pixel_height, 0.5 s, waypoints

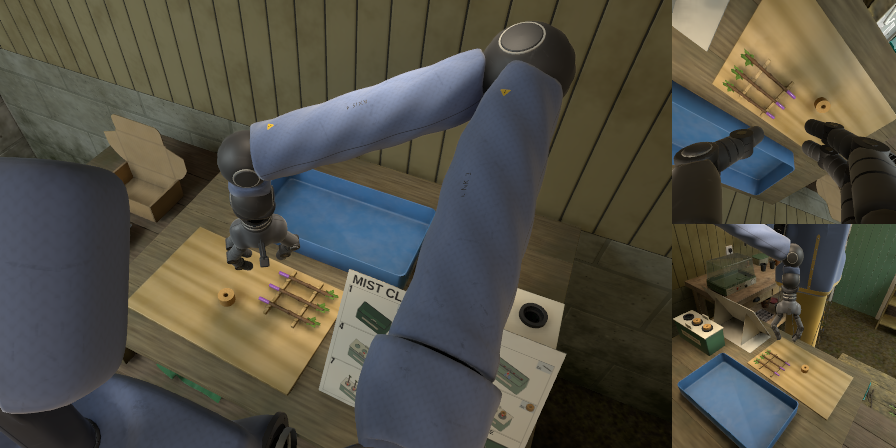R -167 860 699, -6 96 28, -99 -1 -17, 51, tips 0 -38 177, 15 36 178, -15 36 178. Base. Camera 1068, -1 74 68, 100 1 0

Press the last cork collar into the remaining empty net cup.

R222278097490497502501t500500500i500500500m500500500 B500500500
